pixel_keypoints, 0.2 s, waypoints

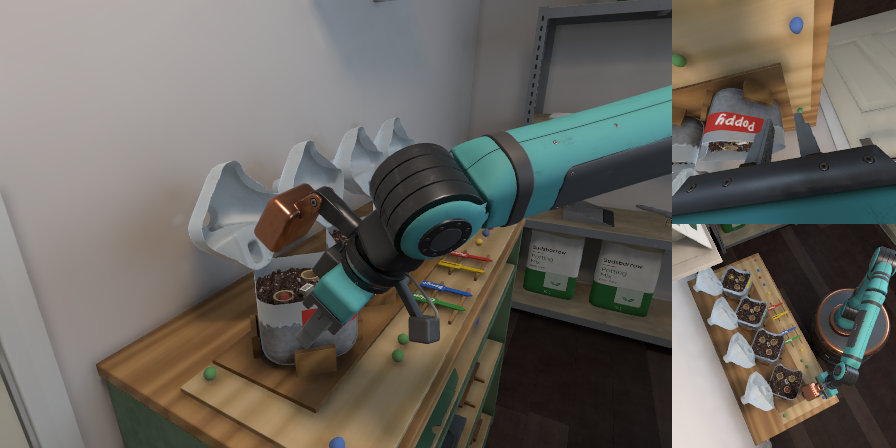R -25 128 498, -47 66 58, -52 32 -79, 29. Camera 436, -2 -93 -36

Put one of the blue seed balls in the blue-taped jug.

R554654435509714446487753441
